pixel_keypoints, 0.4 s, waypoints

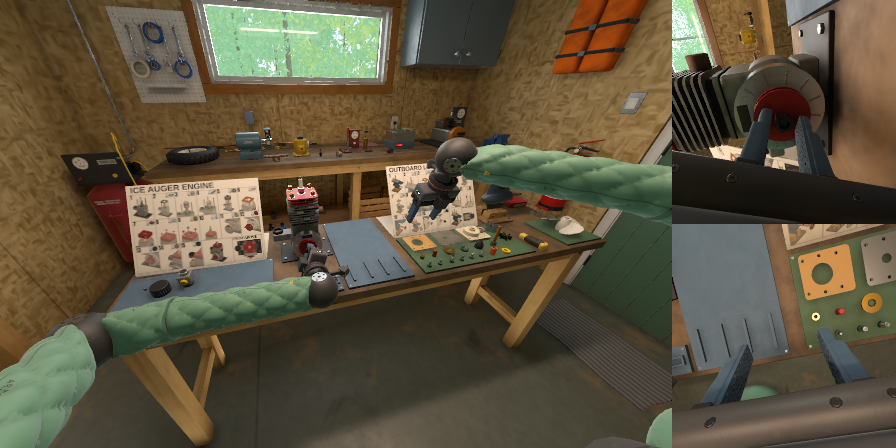R 262 -22 685, -9 64 76, 97 -13 22, 70. L -90 92 752, -25 -36 90, -30 91 28, 26. Base. Camera 518, 0 -86 -50

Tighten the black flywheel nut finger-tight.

R601443500 L478568500472546498474532502 B500500500
